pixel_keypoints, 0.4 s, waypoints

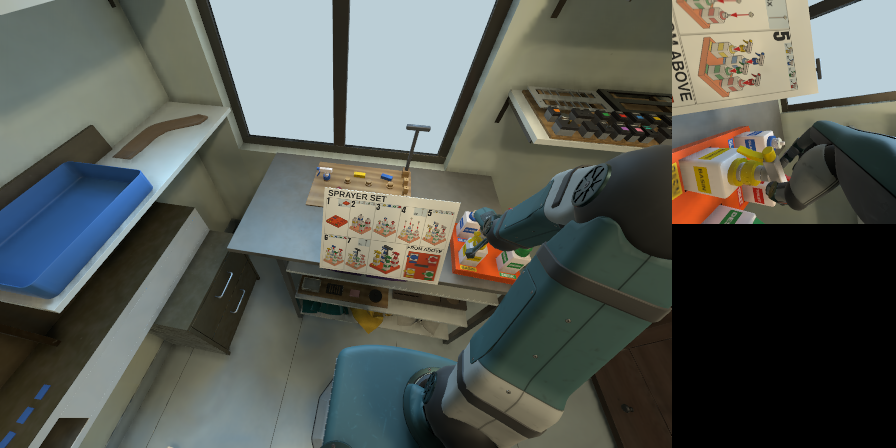R 469 23 767, 57 42 70, -10 -82 57, 12, tips 15 28 124, 15 66 126, 7 43 74. Base. Camera 825, 0 -61 -79

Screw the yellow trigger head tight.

R652473465656509475653500468t500507501i500491500m500500501 B500500500
